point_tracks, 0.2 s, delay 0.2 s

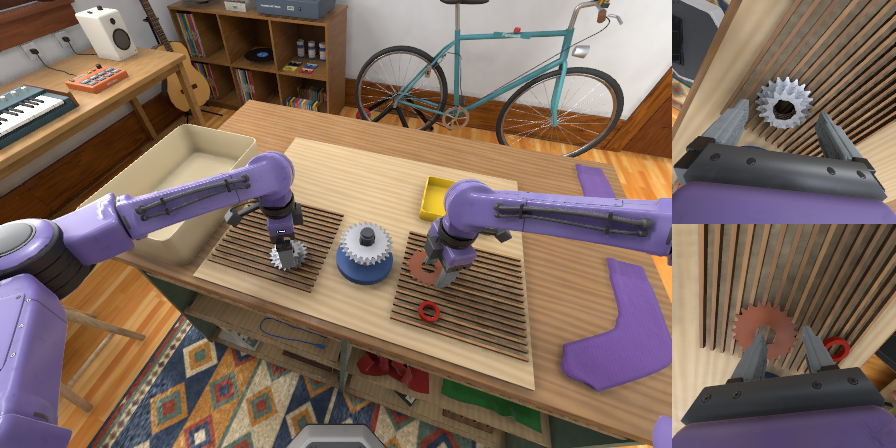R 224 103 647, 0 65 76, 19 75 -63, 50. L -115 47 678, 0 64 76, -19 -75 63, 94. Base. Head 0 50. Camera 1432, 0 -64 -77
0: (453.1, 236.4, 0.555)
1: (430.0, 256.6, 0.669)
2: (443.2, 283.5, 0.624)
10: (277.3, 208.1, 0.586)
11: (283.2, 224.9, 0.714)
12: (287.4, 264.0, 0.642)
base: (0.000, 0.000, 0.000)
head: (-0.002, 0.871)

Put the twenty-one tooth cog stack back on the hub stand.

0: (452.2, 238.6, 0.559)
1: (429.1, 258.3, 0.673)
2: (443.0, 285.1, 0.628)
10: (278.0, 210.2, 0.591)
11: (283.8, 226.4, 0.718)
12: (288.0, 265.5, 0.646)
